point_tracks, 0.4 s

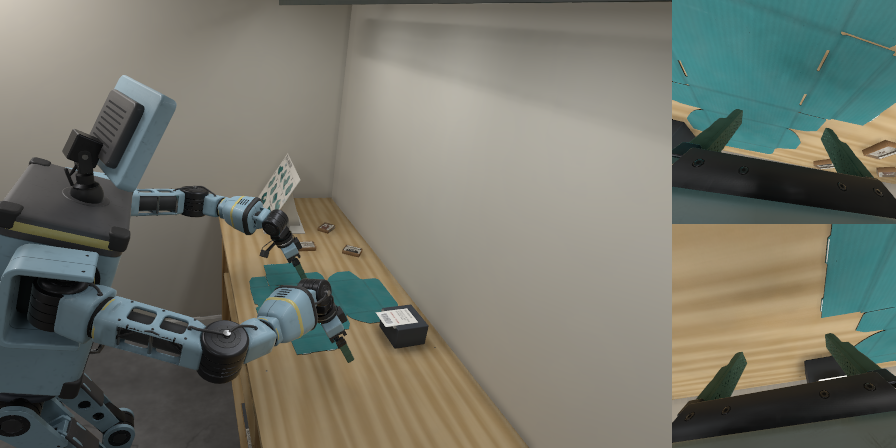R 15 337 1253, 34 78 53, -36 -41 84, 110. L -135 159 1601, 33 78 53, -36 -42 83, 110. Base. Camera 1754, 10 -91 -41
0: (325.2, 314.1, 1.190)
1: (349.1, 357.9, 1.199)
2: (332.1, 328.5, 1.308)
10: (284.6, 241.9, 1.538)
11: (292.4, 258.4, 1.656)
12: (302.8, 276.5, 1.547)
base: (0.000, 0.000, 0.000)

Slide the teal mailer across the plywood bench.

0: (325.2, 314.2, 1.190)
1: (349.1, 358.0, 1.199)
2: (332.1, 328.6, 1.308)
base: (0.002, 0.064, -0.015)
